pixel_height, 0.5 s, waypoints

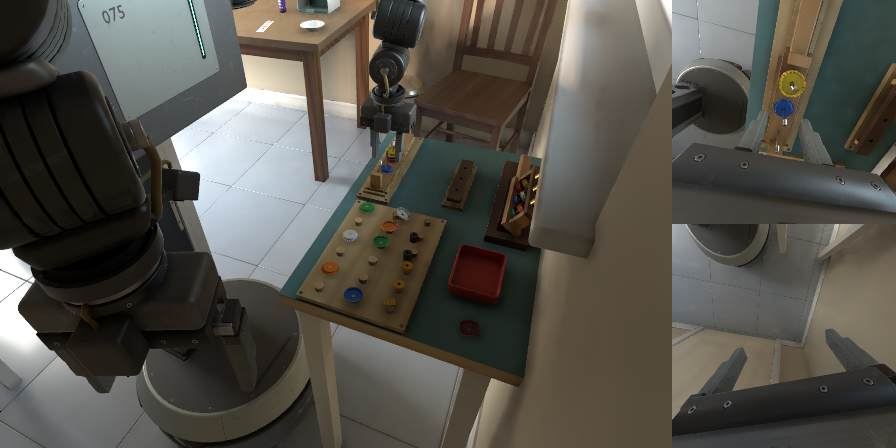R -149 316 178, 0 100 0, 100 0 -1, 110. L 89 529 831, 0 100 0, 91 0 -41, 43. Camera 588, -3 66 75, 100 5 0

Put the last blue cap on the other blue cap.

R173373272 L379169088500501500500
